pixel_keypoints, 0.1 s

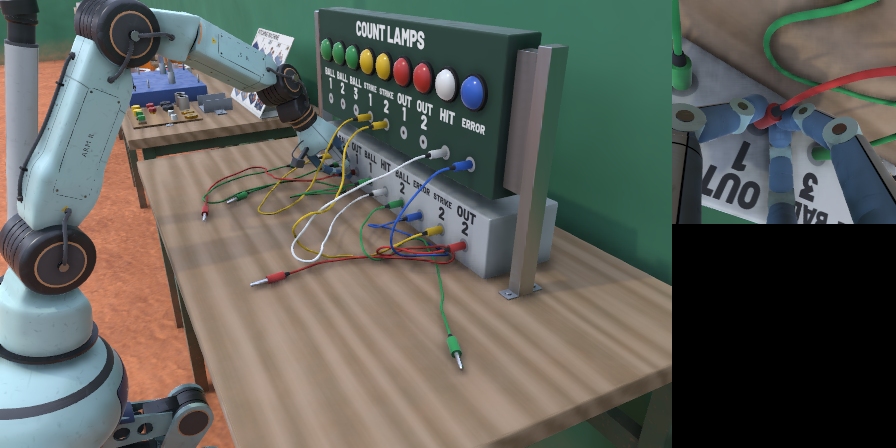R 16 -120 1248, 53 65 54, -45 -32 83, 4, tips 0 -22 144, 1 1 144, -8 1 146. Base. Camera 473, -3 -90 -43

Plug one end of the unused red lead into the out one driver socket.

R479363502515426488501416516t500535477i462478452m543479449 B500500500
